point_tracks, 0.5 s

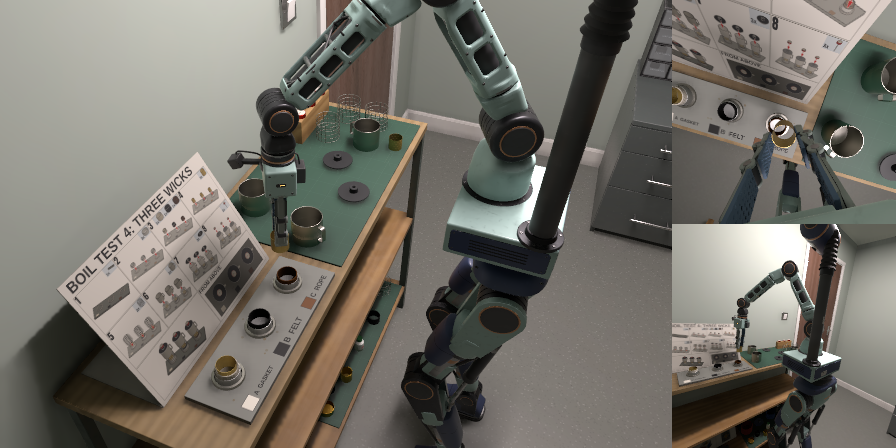R -117 11 1254, -5 75 66, -18 -66 73, 37. Base. Camera 1004, 0 -74 -67
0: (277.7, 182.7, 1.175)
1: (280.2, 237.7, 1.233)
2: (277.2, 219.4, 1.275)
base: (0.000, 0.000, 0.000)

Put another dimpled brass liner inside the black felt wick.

0: (255.5, 233.4, 1.098)
1: (262.9, 288.3, 1.158)
2: (254.3, 270.9, 1.193)
